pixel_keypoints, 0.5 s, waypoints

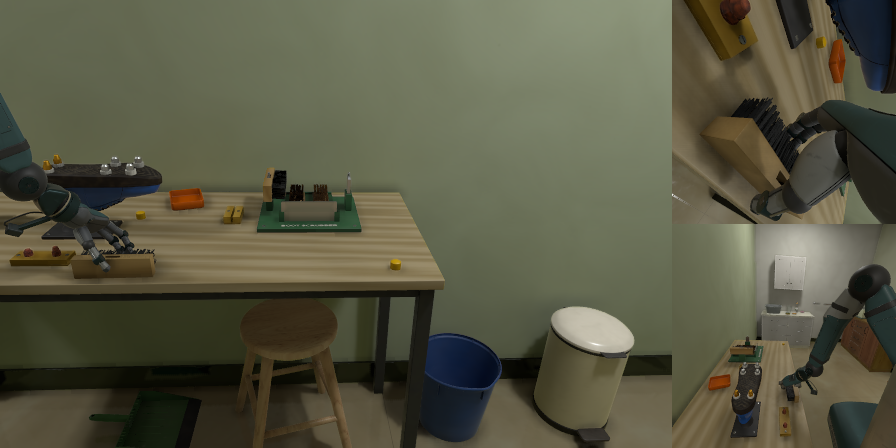R -470 74 1022, 50 84 19, 6 -25 97, 70, tips 15 4 124, 21 89 126, 4 89 126. Base. Camera 522, 2 -91 -40

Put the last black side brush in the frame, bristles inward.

R246479500271559508288543492t500509500i500492500m500490500 B500500500
